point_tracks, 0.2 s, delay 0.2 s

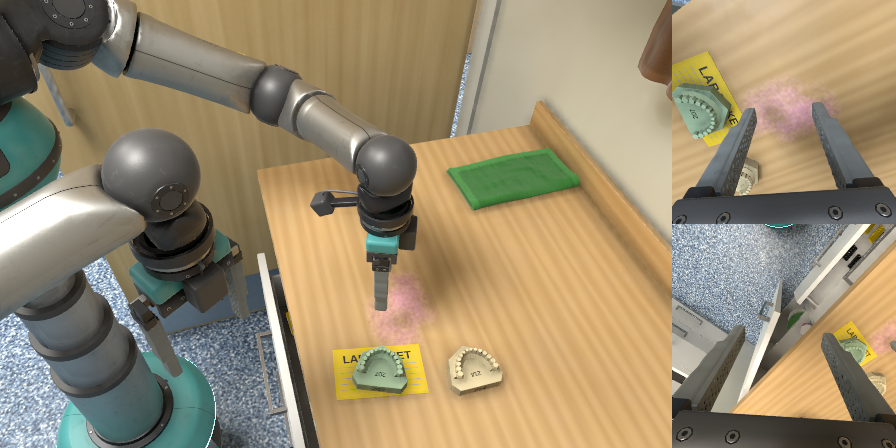R -136 118 565, 0 67 74, 66 -55 51, 80. L 69 87 778, 5 67 74, 15 -74 66, 58. Camera 700, 0 -67 -74
0: (182.3, 264.1, 0.476)
1: (167.4, 366.7, 0.539)
2: (241.7, 304.3, 0.590)
10: (383.7, 227.7, 0.690)
11: (384.8, 261.5, 0.804)
12: (379.7, 304.8, 0.753)

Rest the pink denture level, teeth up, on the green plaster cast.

0: (182.2, 263.9, 0.476)
1: (167.4, 366.6, 0.539)
2: (241.6, 304.3, 0.590)
10: (380.5, 173.6, 0.761)
11: (385.5, 212.2, 0.874)
12: (380.2, 248.6, 0.822)
